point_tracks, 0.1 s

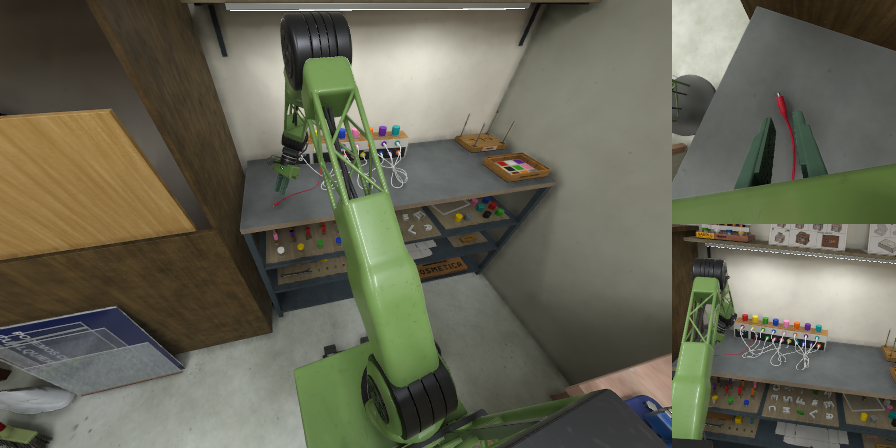R -250 -134 982, -35 88 33, -77 -47 44, 24. Base. Camera 647, 0 -71 -71
0: (285.6, 166.0, 0.943)
1: (281.4, 194.4, 0.972)
2: (274.9, 190.4, 0.992)
base: (0.000, 0.000, 0.000)

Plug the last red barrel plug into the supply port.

0: (281.5, 170.7, 0.941)
1: (277.8, 199.2, 0.967)
2: (270.9, 195.4, 0.985)
